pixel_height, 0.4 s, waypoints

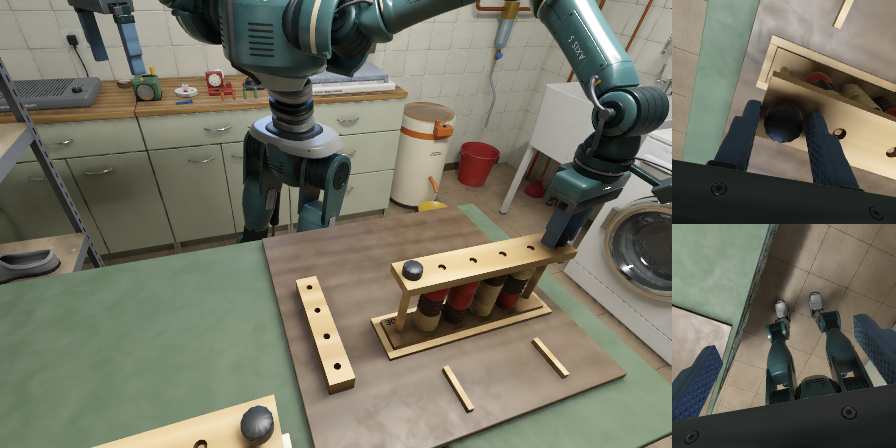R -359 161 635, 0 100 0, -80 0 60, 110. L 387 359 451, 0 100 0, -90 0 -44, 39. Base. Camera 544, 3 61 79, 100 -4 0

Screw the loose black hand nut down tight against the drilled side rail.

R116059383 L559234185500401500500 B500500500
